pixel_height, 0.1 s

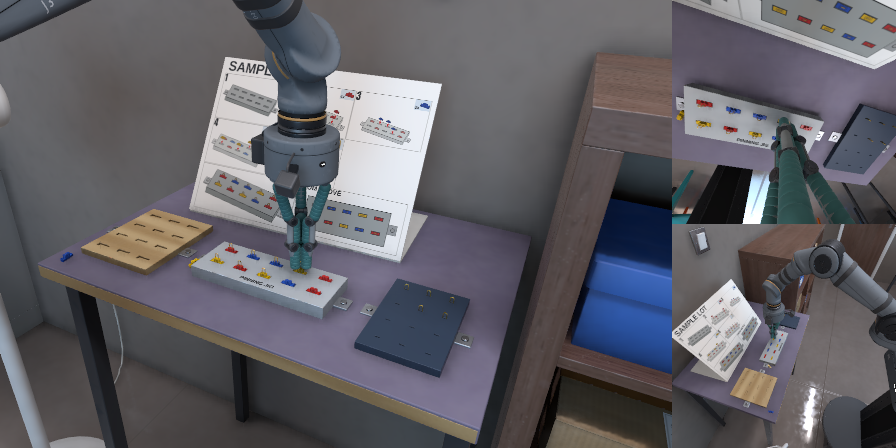R -36 400 645, 0 100 0, 82 0 57, 2. Base. Camera 441, 2 46 89, 100 -4 0

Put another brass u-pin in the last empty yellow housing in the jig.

R300257045500500500498
